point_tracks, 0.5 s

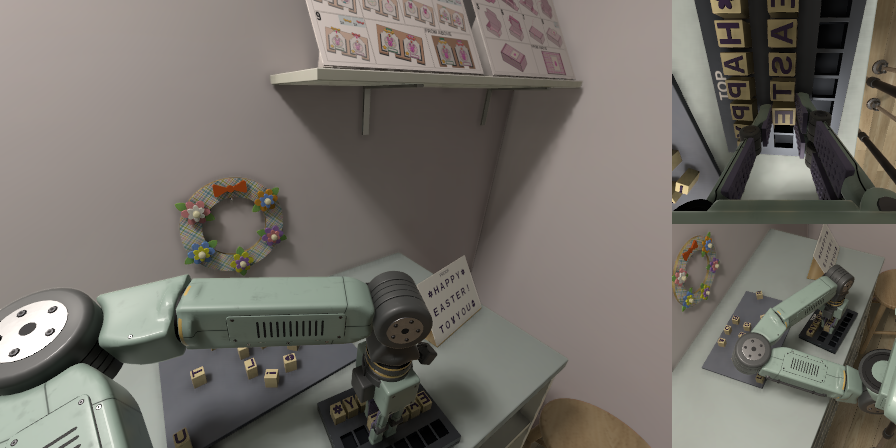R 67 319 465, -3 88 47, 41 44 -80, 23. Base. Camera 532, 0 -91 -41
0: (384.3, 371.6, 0.408)
1: (369.5, 405.1, 0.482)
2: (383.4, 431.4, 0.447)
base: (0.000, 0.000, 0.000)

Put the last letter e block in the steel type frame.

0: (379.7, 368.5, 0.419)
1: (371.9, 413.1, 0.478)
2: (378.3, 424.6, 0.461)
